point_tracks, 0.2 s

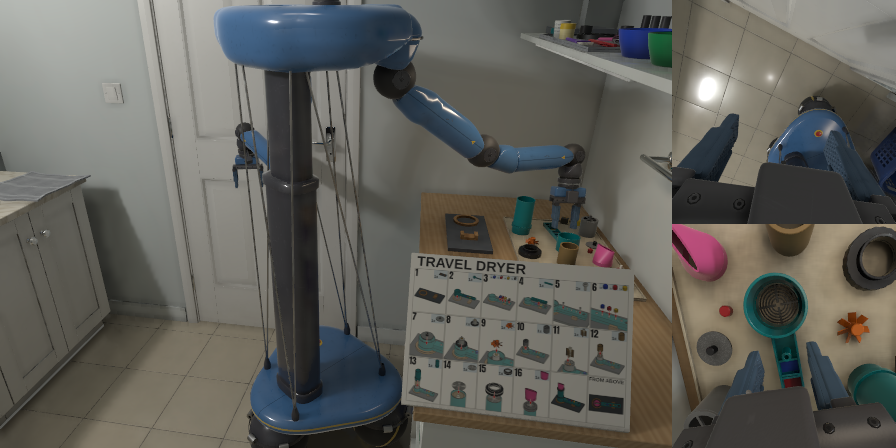R 742 2 1556, -2 98 20, -100 -3 8, 48. L -365 -168 2016, 0 91 42, 100 -4 8, 94. Base. Camera 1547, 0 -91 -42
0: (567.4, 186.9, 1.532)
1: (574.1, 224.0, 1.553)
2: (552.5, 223.2, 1.558)
10: (246.0, 155.6, 1.966)
11: (261.9, 182.7, 2.020)
12: (234.6, 183.5, 2.011)
base: (0.000, 0.000, 0.000)

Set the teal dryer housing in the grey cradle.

0: (565.7, 193.7, 1.542)
1: (572.3, 230.4, 1.563)
2: (550.8, 229.7, 1.568)
10: (246.0, 155.6, 1.965)
11: (261.9, 182.7, 2.020)
12: (234.6, 183.5, 2.011)
